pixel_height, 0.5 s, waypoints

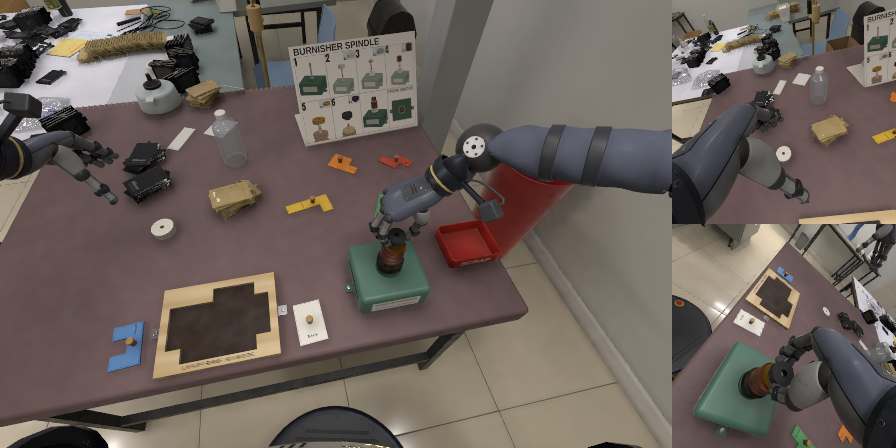R 120 509 348, 0 100 0, -99 0 -13, 29, tips 16 24 124, 24 68 125, 6 69 125, -10 43 56, -22 42 51. L -408 401 407, 39 91 17, 41 0 -91, 96, tips 15 12 123, 21 -106 124, 4 -106 125, -13 -107 122, -28 -104 102. Base. Head 2 53. Camera 710, 0 80 60, 100 0 0

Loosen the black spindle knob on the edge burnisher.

R396235202500375500485t499515496i499492498m500492497r500500500l501499501 L109175308500500500500 B500500500 E500499
